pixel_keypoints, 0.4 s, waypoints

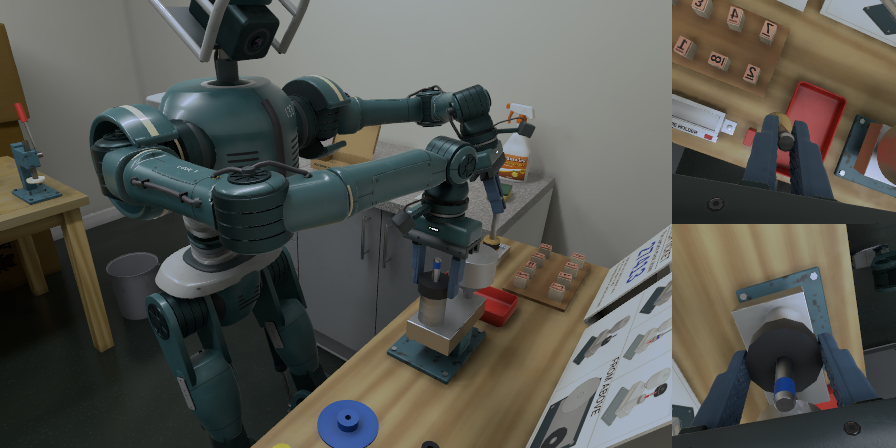R 162 96 759, -1 90 43, -75 -29 59, 55. L 325 -37 927, 34 91 23, -49 38 -78, 11. Base. Camera 573, 1 -90 -43

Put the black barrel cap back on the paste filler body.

R603486513612596514579573510 L644386500659474504662468495 B500501500
